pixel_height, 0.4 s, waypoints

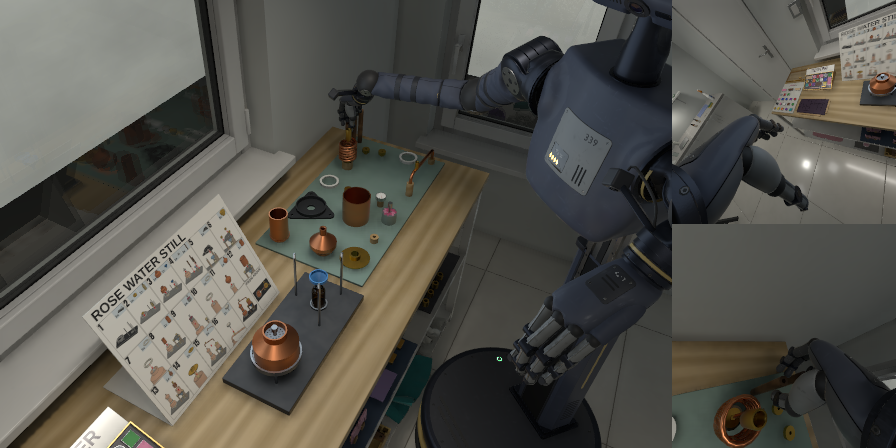R 53 950 1545, 0 100 0, -37 0 93, 27, tips 15 26 124, 24 68 125, 6 68 125, -10 40 66, -21 39 60. L 280 556 410, 0 100 0, 94 0 33, 96, tips 15 12 123, 21 -106 124, 4 -106 125, -13 -107 122, -28 -104 102. Base. Camera 1077, 1 66 75, 100 -2 0

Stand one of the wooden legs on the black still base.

R347124125500500500491t500505500i500495500m500495500r500500499l500500500 L559344521 B500500500
